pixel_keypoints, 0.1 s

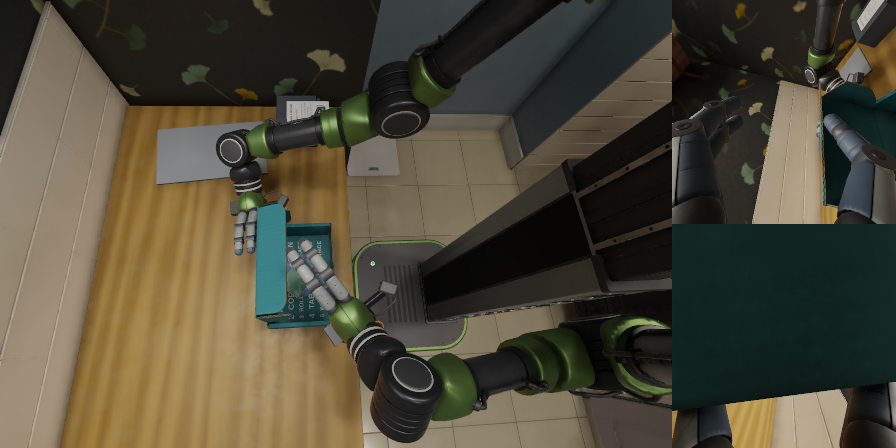R -171 68 699, 15 93 -33, -4 -33 -94, 126, tips 0 -76 145, 12 74 146, -12 75 146. L -46 54 519, -60 -77 24, 6 25 97, 90, tips 0 54 145, 12 -53 147, -12 -53 146. Base. Camera 1675, 7 -33 -94

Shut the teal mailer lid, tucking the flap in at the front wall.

R419470497427557499423532502i500500500m500500500 L514637509474552513460537504t500503500i500497500m500497500 B500500500
